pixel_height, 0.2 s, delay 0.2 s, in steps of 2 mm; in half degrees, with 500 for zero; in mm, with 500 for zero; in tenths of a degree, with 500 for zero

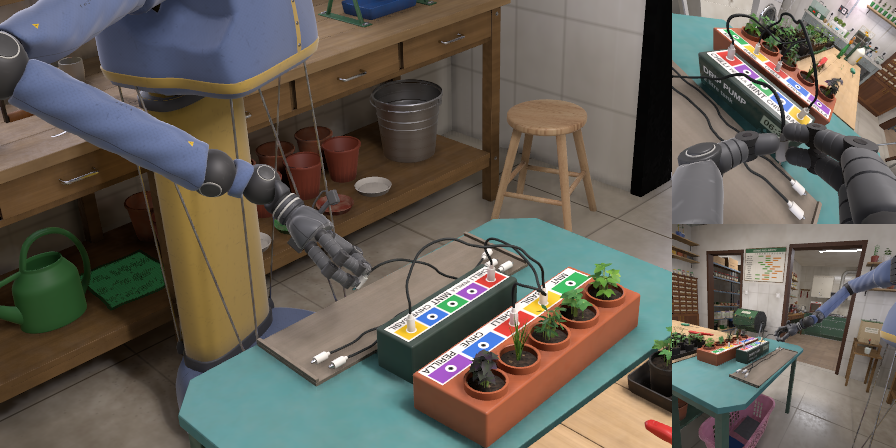R -13 955 1556, 70 55 -46, -27 -39 -88, 4, tips 0 -16 159, 15 8 161, -15 13 160. Base. Camera 1878, -3 47 88, 100 7 0

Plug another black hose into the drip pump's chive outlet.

R375274462498521468496t500506497i500495497m500495498 B500500500
